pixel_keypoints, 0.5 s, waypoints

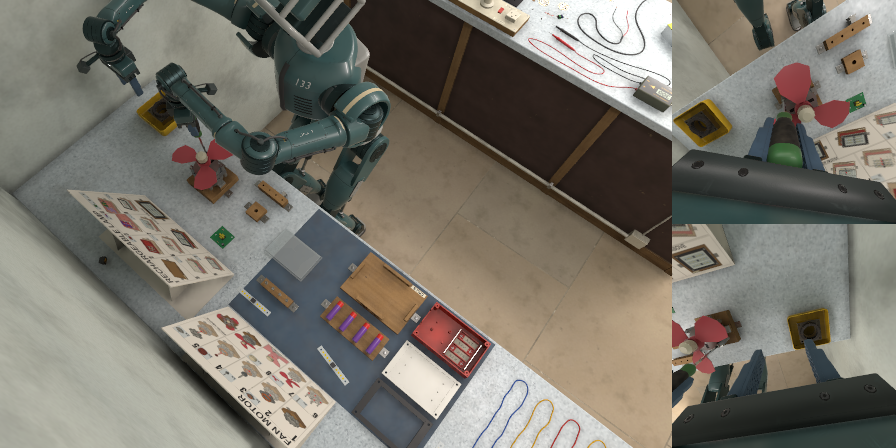R -601 -407 1411, 0 40 91, -76 -59 26, 56. L -414 -284 1403, 1 40 91, 13 91 -40, 29. Base. Camera 1422, 0 -40 -92

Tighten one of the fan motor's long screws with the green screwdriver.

R279249500 L345315498361357503355351493 B500500500
